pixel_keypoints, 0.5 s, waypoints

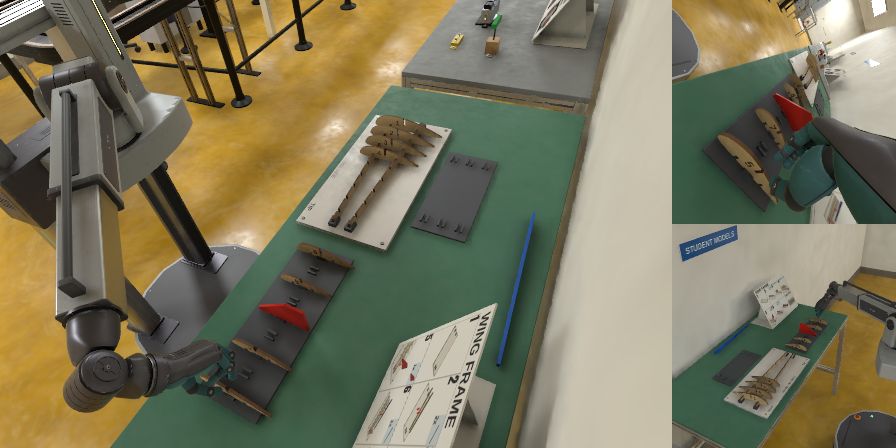R -211 293 766, 45 72 52, 47 -69 55, 17, tips 15 32 121, 23 64 123, 6 64 123, -9 31 78, -18 32 70. Base. Camera 794, -12 -67 -74

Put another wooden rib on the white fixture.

R353692542386760536399730539t500500500i500499500m500499500r500500500l500500500 B500500500
